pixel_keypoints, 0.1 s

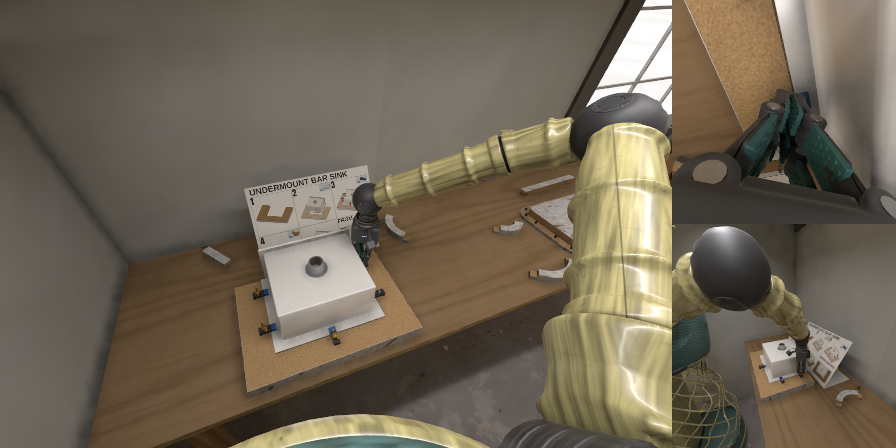R 89 106 921, 1 75 66, -98 -12 14, 3. Base. Head -19 41. Camera 1609, 0 -75 -66

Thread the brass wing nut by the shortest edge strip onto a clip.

R529507501528549500525547503 B500500500
